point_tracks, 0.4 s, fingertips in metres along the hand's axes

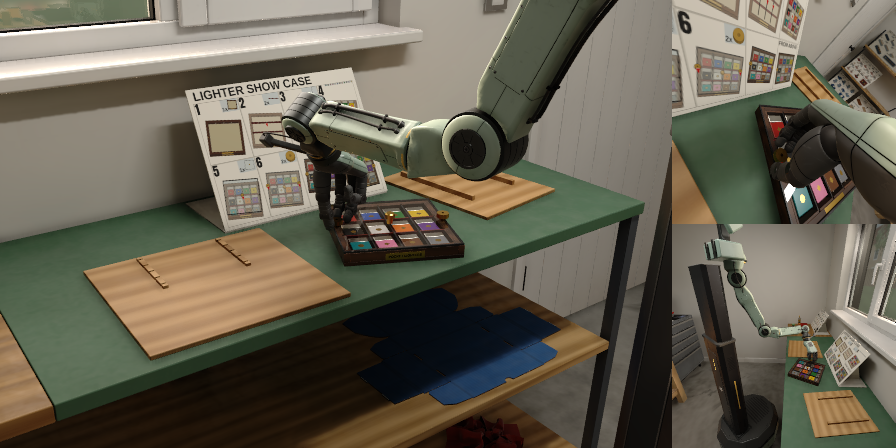R 0 -14 1484, 0 92 39, 53 -33 78, 27, tips 19 33 149, 31 78 150, 9 80 150, -13 49 75. Base. Camera 629, 1 -92 -40
0: (335.0, 157.6, 1.438)
1: (328.7, 219.6, 1.466)
2: (341.5, 211.9, 1.503)
3 thumb: (0.019, 0.033, 0.149)
4 index: (0.031, 0.078, 0.150)
5 middle: (0.009, 0.080, 0.150)
6 ring: (-0.013, 0.049, 0.075)
base: (0.000, 0.000, 0.000)

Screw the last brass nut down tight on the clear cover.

0: (336.0, 158.1, 1.437)
1: (336.0, 220.7, 1.463)
2: (335.4, 211.4, 1.506)
3 thumb: (0.020, 0.032, 0.149)
4 index: (0.031, 0.079, 0.150)
5 middle: (0.009, 0.079, 0.150)
6 ring: (-0.013, 0.048, 0.079)
